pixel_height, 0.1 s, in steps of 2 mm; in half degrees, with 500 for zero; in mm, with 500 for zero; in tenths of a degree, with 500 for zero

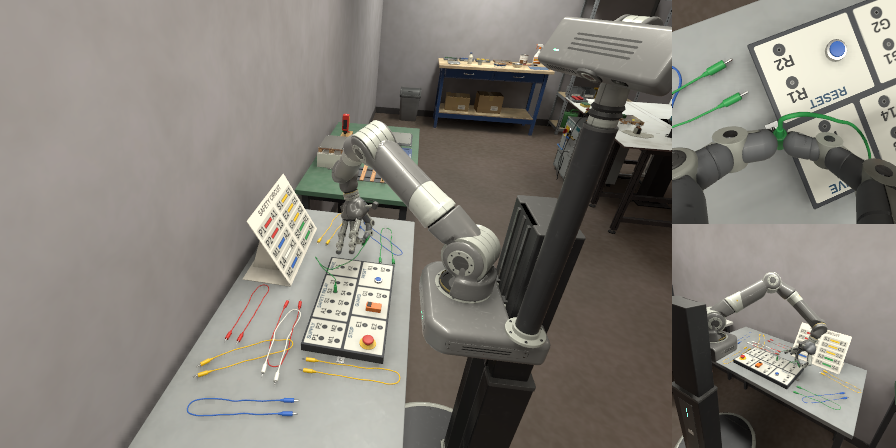R 132 860 1312, 30 92 -27, -59 -4 -81, 4, tips 0 -18 158, 30 126 155, 0 10 161, -30 126 155. Base. Camera 1844, 1 51 86, 100 -2 0

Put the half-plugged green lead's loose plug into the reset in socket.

R366242492493515491496t500512494i500500500m500482488r500500500
